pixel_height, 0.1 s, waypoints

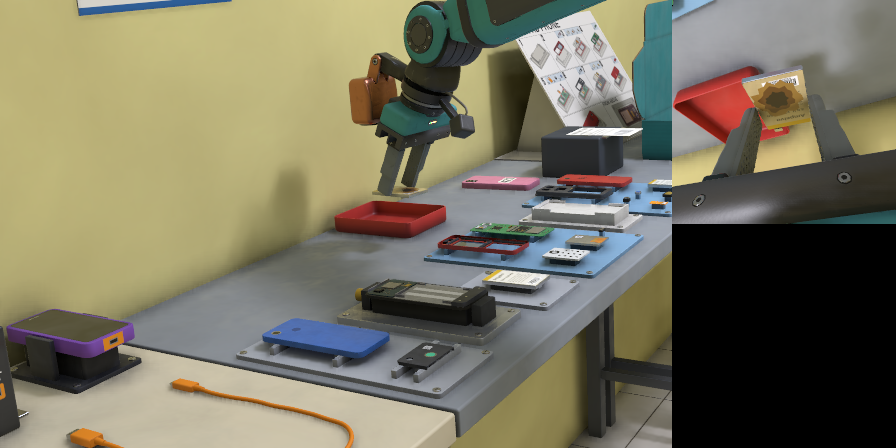R 65 274 1334, -31 91 28, -68 -1 -74, 43. Base. Camera 367, -2 24 97, 100 9 0

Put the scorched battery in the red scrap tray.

R390173083501504500490 B500499500
